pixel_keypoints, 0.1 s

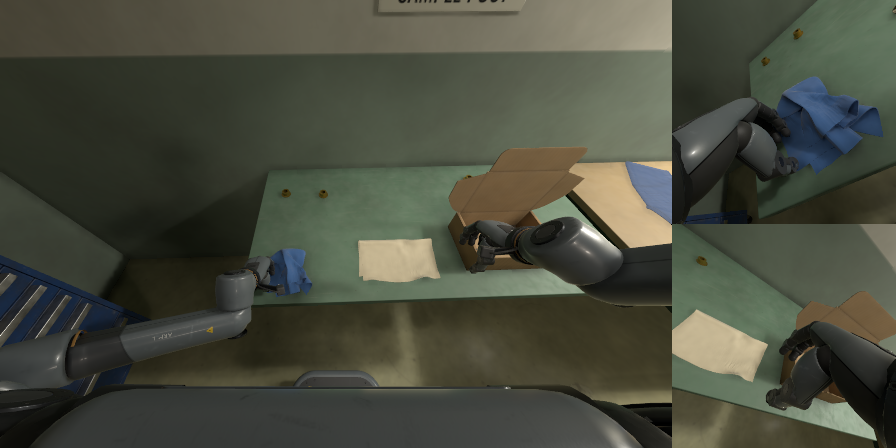R 321 71 532, -2 62 78, 16 -77 61, 60, tips 17 9 123, 27 85 125, 6 86 124, -16 85 121. L -209 173 694, 0 62 79, 11 78 -61, 34, tips 17 -21 123, 26 -72 124, 6 -72 125, -15 -72 121. Base. Head 0 52. Camera 684, 0 -61 -79

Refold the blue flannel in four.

R663496500637564504630525496t500500500i500500500m500500500r500500500 L423556508431597503434569511t500500500i500500500m500500500r500500500 B500500500
